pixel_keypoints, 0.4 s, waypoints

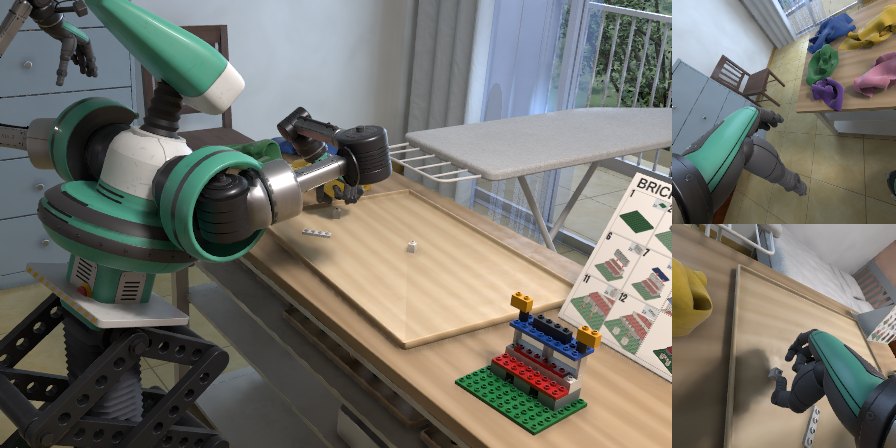R 5 -42 1858, -5 92 39, 100 5 1, 15, tips 17 26 106, 17 68 107, 6 43 74, -10 40 66, -22 39 60. L -592 -337 1829, -7 92 38, -35 33 -88, 96, tips 15 12 123, 21 -106 124, 4 -106 125, -13 -107 122, -28 -104 102. Base. Camera 719, 5 -92 -39

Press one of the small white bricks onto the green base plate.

R503415505491487504508488505t500500500i500500500m500500500r500499500l500500500 L239199500 B500500500
